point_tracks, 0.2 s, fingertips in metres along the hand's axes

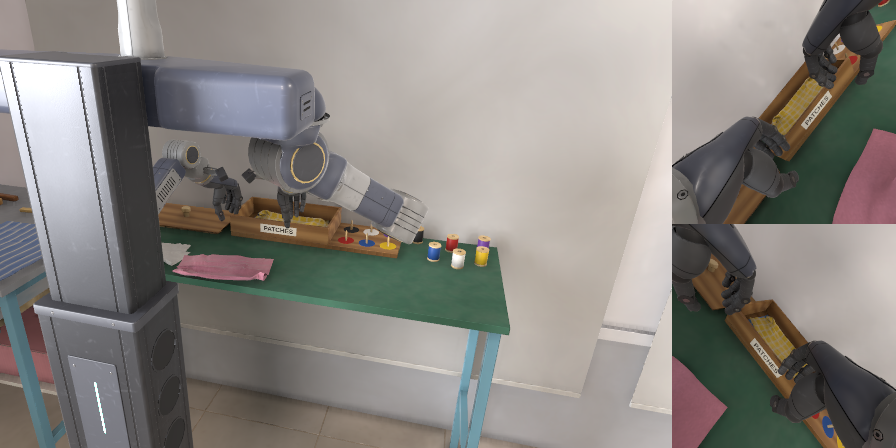R -134 -14 1330, -1 87 50, -12 -49 86, 33, tips 15 23 124, 21 71 125, 4 71 125, -13 71 121, -28 73 109. L -298 -31 1355, -1 87 50, -55 41 -73, 32, tips 15 -23 125, 21 -71 126, 4 -71 126, -12 -71 121, -27 -73 109. Base. Camera 631, 4 -92 -40
0: (284.0, 177.3, 1.271)
1: (286.1, 222.5, 1.307)
2: (285.5, 213.1, 1.353)
3 thumb: (0.015, 0.023, 0.124)
4 index: (0.021, 0.071, 0.125)
5 middle: (0.004, 0.071, 0.125)
6 ring: (-0.013, 0.071, 0.121)
7 little: (-0.028, 0.073, 0.109)
10: (222.8, 171.7, 1.295)
11: (220.3, 215.4, 1.336)
12: (233.8, 208.0, 1.374)
13 thumb: (0.015, -0.023, 0.125)
14 index: (0.021, -0.071, 0.126)
15 middle: (0.004, -0.071, 0.126)
16 ring: (-0.012, -0.071, 0.121)
17 little: (-0.027, -0.073, 0.109)
base: (0.000, 0.000, 0.000)

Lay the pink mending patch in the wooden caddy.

0: (274.6, 183.1, 1.245)
1: (276.6, 229.5, 1.277)
2: (276.4, 220.2, 1.324)
6 ring: (-0.013, 0.071, 0.122)
7 little: (-0.028, 0.074, 0.109)
10: (211.9, 177.6, 1.266)
11: (209.2, 222.6, 1.303)
12: (223.4, 215.3, 1.342)
14 index: (0.021, -0.070, 0.125)
15 middle: (0.004, -0.070, 0.126)
